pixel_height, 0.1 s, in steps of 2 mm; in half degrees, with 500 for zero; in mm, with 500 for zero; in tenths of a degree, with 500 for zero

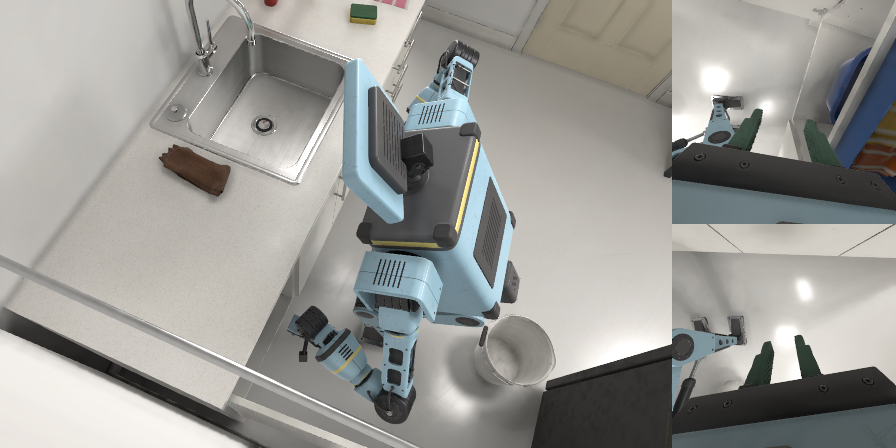R 364 1625 1024, -2 100 0, 14 0 99, 30. L 13 1545 338, -8 100 3, -92 -9 39, 59. Base. Camera 2173, 7 90 43, 100 -7 0

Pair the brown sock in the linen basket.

R397167276 L303335316500500500500 B500500500
